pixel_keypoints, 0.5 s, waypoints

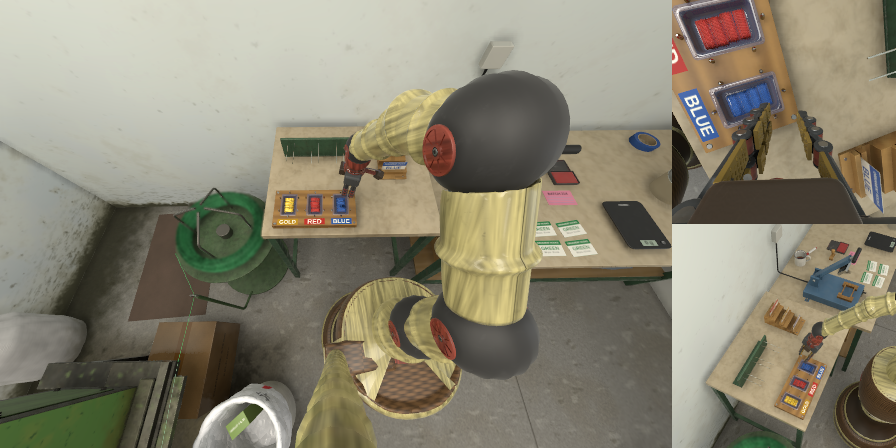R 51 -140 870, -6 23 97, 22 -95 24, 35. Base. Camera 1608, 0 -44 -90

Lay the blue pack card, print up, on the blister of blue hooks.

R538430498520452511540417492 B500500500
